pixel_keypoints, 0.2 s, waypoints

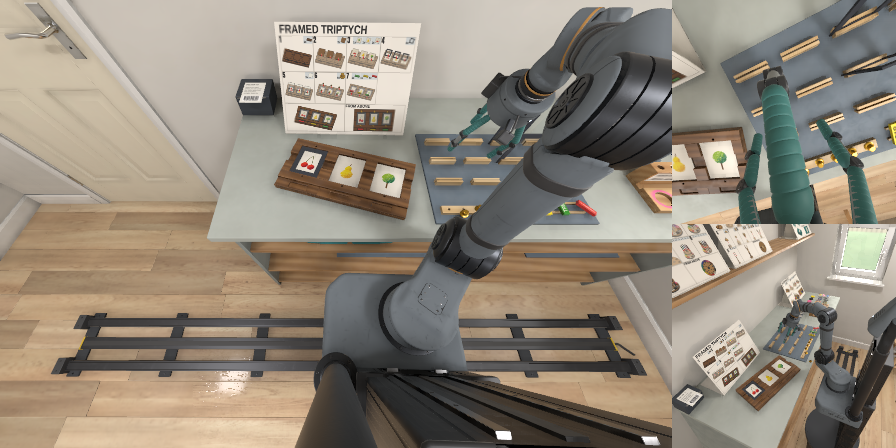R 387 -235 640, 0 16 99, 95 -32 5, 113. Base. Camera 564, 0 -47 -89

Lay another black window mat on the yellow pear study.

R689345470631387484674361472 B500500500
